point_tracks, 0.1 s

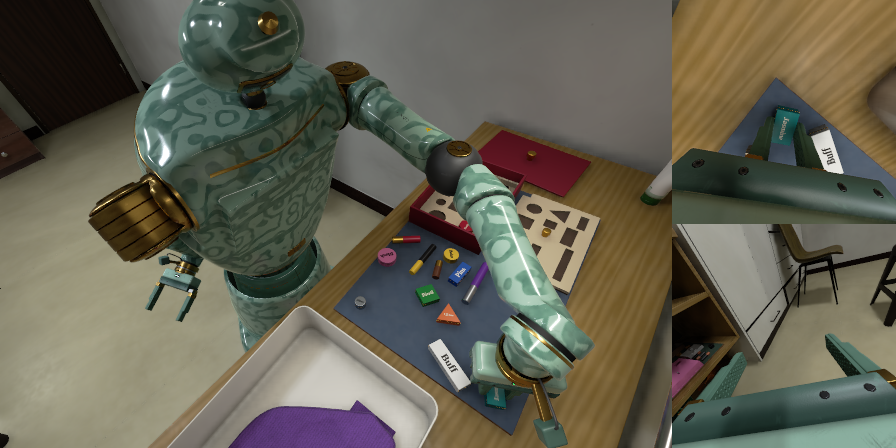R -512 262 997, -31 88 -37, -93 -19 33, 110. L 261 269 542, 9 66 75, -97 -10 21, 27. Base. Camera 1367, -9 -66 -74
0: (183.1, 273.2, 1.040)
1: (180.8, 316.6, 0.975)
2: (148.0, 304.7, 1.018)
10: (518.9, 362.0, 0.453)
11: (479.6, 384.8, 0.547)
12: (510.8, 390.7, 0.537)
base: (0.000, 0.000, 0.000)

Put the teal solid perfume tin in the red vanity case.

0: (183.1, 273.2, 1.040)
1: (180.9, 316.6, 0.975)
2: (148.0, 304.7, 1.018)
10: (519.3, 360.2, 0.451)
11: (481.8, 383.7, 0.545)
12: (509.3, 389.0, 0.536)
